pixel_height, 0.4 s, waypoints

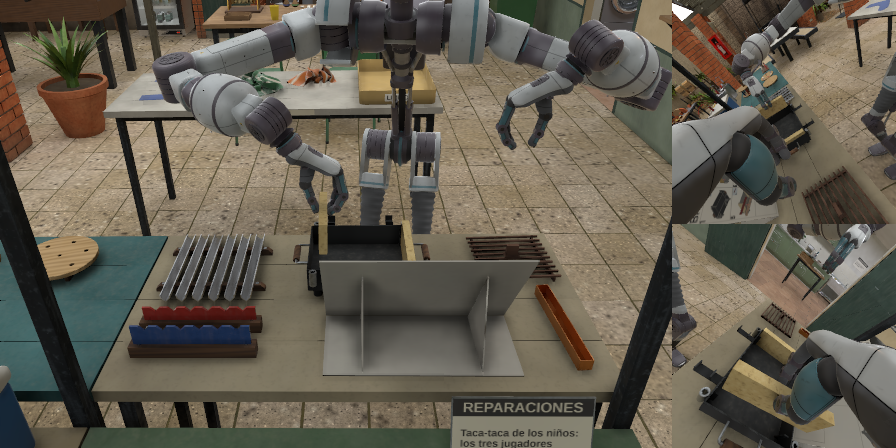R -46 686 1219, 0 99 -10, 100 -1 -2, 14, tips 22 41 153, 30 74 155, 6 76 154. L 430 535 1256, -1 100 0, 100 1 -3, 30, tips 21 -33 153, 30 -83 155, 6 -83 155. Base. Camera 892, -1 52 86, 100 2 0

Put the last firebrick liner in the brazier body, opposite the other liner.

R315210189500500501486t505534486i499477491m500490496 L522138357500500500500t500501500m500500500 B500500500
